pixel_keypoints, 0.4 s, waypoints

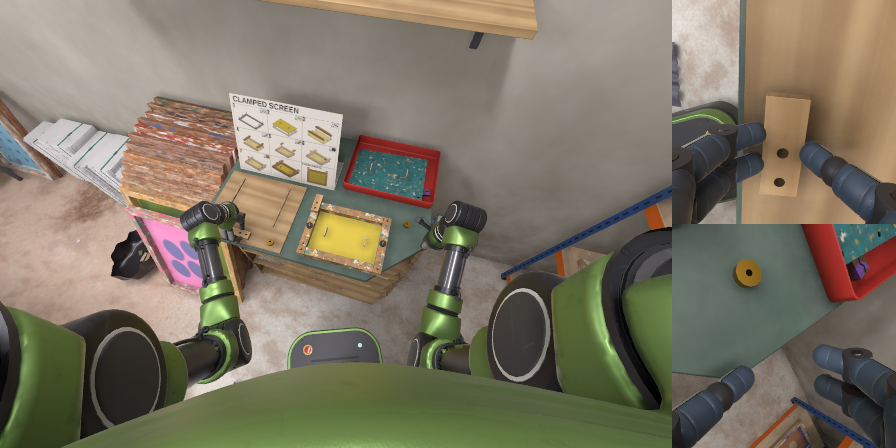R 326 24 866, 19 -9 98, 53 -83 -18, 40, tips 0 -29 145, 12 28 146, -12 28 147. L -352 29 926, 0 47 88, 28 -85 45, 23, tips 0 19 145, 12 -20 146, -12 -20 146. Base. Head -5 62. Camera 859, 0 -47 -88

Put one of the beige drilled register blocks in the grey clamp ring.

R602517498594520495593498503t500501500i500500500m500500500 L388479467403500468399510474t500480492i500516494m500516494 B500500500
